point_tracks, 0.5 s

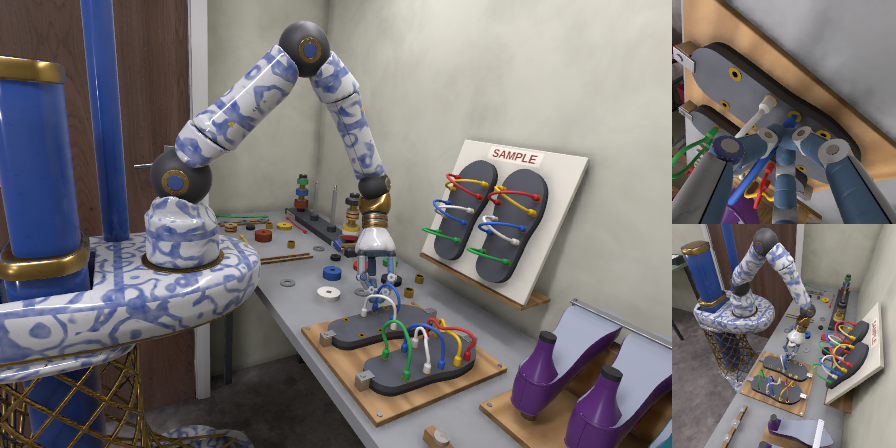R 86 157 816, -1 98 -19, 81 12 58, 0, tips 0 -7 148, 1 2 146, -7 6 148. Base. Camera 451, 9 -95 -29
0: (373.9, 240.5, 0.839)
1: (370.9, 294.6, 0.810)
2: (377.7, 294.7, 0.822)
3: (0.000, -0.007, 0.148)
4: (0.001, 0.002, 0.146)
5: (-0.007, 0.006, 0.148)
base: (0.000, 0.000, 0.000)

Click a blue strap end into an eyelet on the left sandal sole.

0: (376.7, 243.7, 0.816)
1: (359.3, 299.7, 0.798)
2: (386.7, 296.0, 0.845)
3: (0.000, 0.031, 0.116)
4: (-0.035, -0.021, 0.100)
5: (0.037, -0.021, 0.098)
